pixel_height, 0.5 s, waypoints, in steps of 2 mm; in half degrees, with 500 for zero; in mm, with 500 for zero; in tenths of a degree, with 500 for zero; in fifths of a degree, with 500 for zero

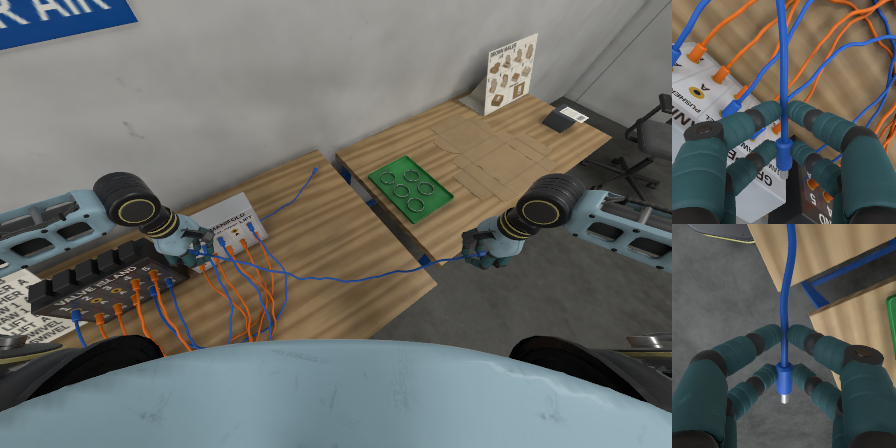R 340 509 213, 0 100 0, -16 0 99, 2, tips 19 -8 130, 19 10 130, -19 12 131, -19 -12 131. L -331 509 217, 0 100 1, -18 1 -98, 2, tips 19 9 130, 19 -10 130, -19 -12 131, -19 12 130. Base. Head 0 60. Camera 1575, 0 86 51, 100 0 0

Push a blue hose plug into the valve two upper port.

R474253533500500500498t500514493i500479489m500476488r500524488 L198253534500499500498t500483491i500524486m500527485r500474486 B500500500
